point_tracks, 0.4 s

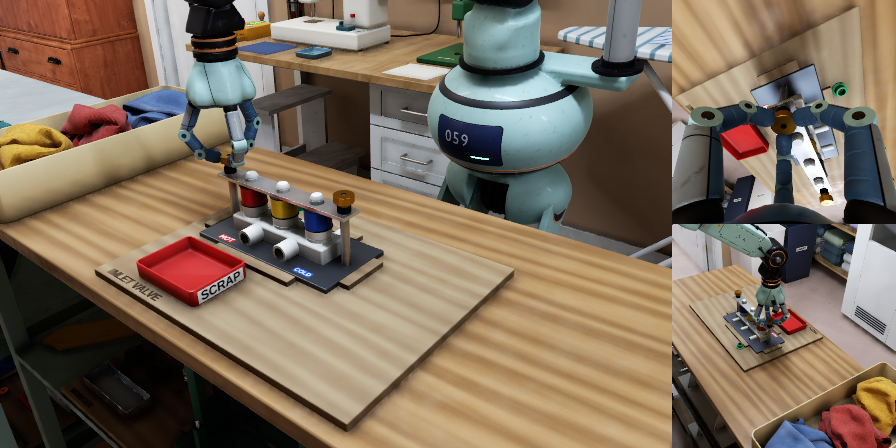R -153 -90 876, 4 89 46, 100 -1 -8, 21, tips 0 -19 132, 16 9 132, -16 9 132. Base. Camera 436, -4 -88 -46
0: (218.2, 78.2, 0.821)
1: (215.2, 161.2, 0.878)
2: (243.0, 160.8, 0.874)
3: (0.000, -0.019, 0.132)
4: (0.016, 0.009, 0.132)
5: (-0.016, 0.009, 0.132)
base: (0.000, 0.000, 0.000)

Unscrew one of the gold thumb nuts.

0: (217.9, 77.6, 0.820)
1: (215.8, 163.1, 0.868)
2: (241.9, 157.6, 0.883)
3: (0.000, -0.020, 0.132)
4: (0.017, 0.010, 0.133)
5: (-0.017, 0.009, 0.132)
